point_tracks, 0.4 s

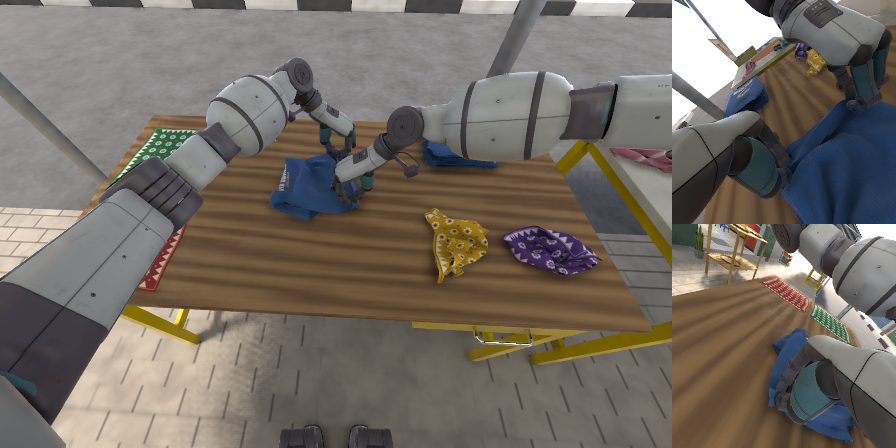R 44 -72 737, 0 56 83, -100 -4 3, 0, tips 22 50 151, 29 69 154, 6 70 153. L 3 -224 843, 0 55 83, -100 -5 3, 0, tips 23 -51 151, 30 -71 154, 6 -70 153. Base. Head 0 56. Camera 1406, 0 -56 -83
0: (353.2, 165.7, 0.638)
1: (354.4, 197.6, 0.737)
2: (347.2, 197.4, 0.737)
3: (0.022, 0.050, 0.151)
4: (0.029, 0.069, 0.154)
5: (0.006, 0.070, 0.153)
10: (336.2, 120.3, 0.743)
11: (332.7, 153.0, 0.843)
12: (339.0, 153.2, 0.843)
13: (0.023, -0.051, 0.151)
14: (0.030, -0.071, 0.154)
15: (0.006, -0.070, 0.153)
base: (0.000, 0.000, 0.000)
head: (-0.001, 0.977)

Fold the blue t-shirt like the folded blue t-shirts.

0: (342.5, 151.1, 0.601)
1: (345.3, 187.1, 0.699)
2: (337.8, 186.8, 0.700)
3: (0.024, 0.070, 0.143)
4: (0.029, 0.054, 0.148)
5: (0.007, 0.064, 0.151)
10: (328.4, 105.6, 0.704)
11: (325.6, 141.7, 0.804)
12: (332.1, 142.0, 0.804)
13: (0.025, -0.070, 0.143)
14: (0.029, -0.055, 0.148)
15: (0.006, -0.065, 0.151)
